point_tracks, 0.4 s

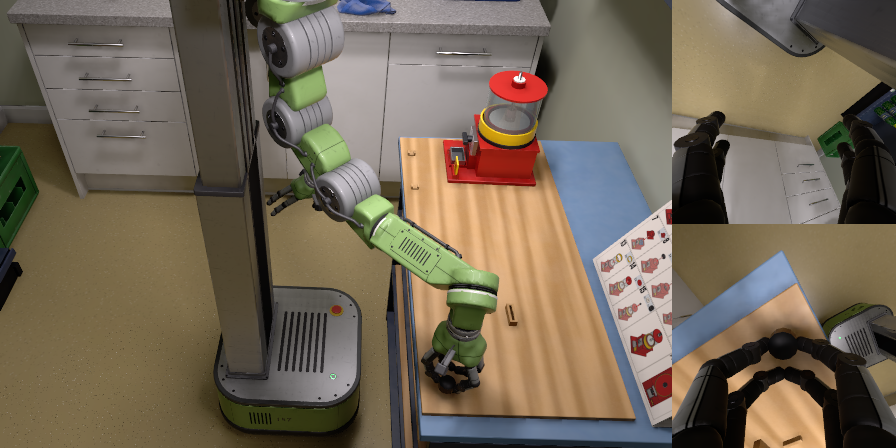R 220 289 1206, -1 71 70, -85 -37 36, 24, tips 18 -21 147, 18 20 146, -18 6 142, -18 -6 142. L -133 -63 1960, -44 43 79, -82 17 -55, 126, tips 18 74 147, 18 -74 147, -18 -74 147, -18 74 147. Base. Camera 1939, 1 -71 -70
0: (459.5, 337.5, 1.122)
1: (460.7, 379.7, 1.198)
2: (439.4, 369.0, 1.214)
3: (0.018, -0.021, 0.147)
4: (0.018, 0.020, 0.146)
5: (-0.018, 0.006, 0.142)
6: (-0.018, -0.006, 0.142)
10: (307.7, 184.1, 1.866)
11: (271.6, 206.4, 1.920)
12: (311.8, 199.1, 2.000)
13: (0.018, 0.074, 0.147)
14: (0.018, -0.074, 0.147)
15: (-0.018, -0.074, 0.147)
16: (-0.018, 0.074, 0.147)
base: (0.000, 0.000, 0.000)

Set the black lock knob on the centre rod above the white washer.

0: (475.6, 299.9, 1.118)
1: (472.3, 342.4, 1.197)
2: (457.3, 336.7, 1.206)
3: (0.018, -0.006, 0.141)
4: (0.018, 0.002, 0.139)
5: (-0.018, 0.001, 0.140)
6: (-0.018, -0.002, 0.140)
